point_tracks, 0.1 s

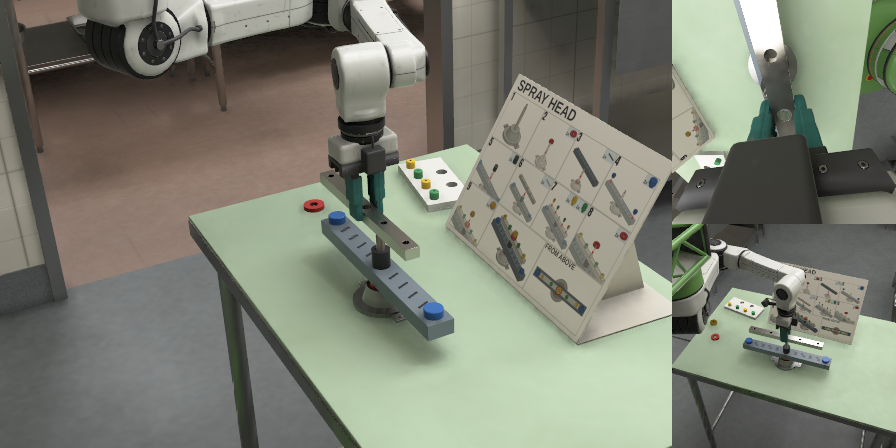R 46 -24 1635, 6 88 47, -91 25 -34, 24. Base. Camera 935, -6 -88 -47
0: (361.3, 135.6, 1.578)
1: (378.0, 203.7, 1.643)
2: (352.4, 210.6, 1.628)
base: (0.000, 0.000, 0.000)

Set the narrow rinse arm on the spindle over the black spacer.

0: (373.0, 139.1, 1.590)
1: (386.1, 207.5, 1.652)
2: (367.5, 212.6, 1.641)
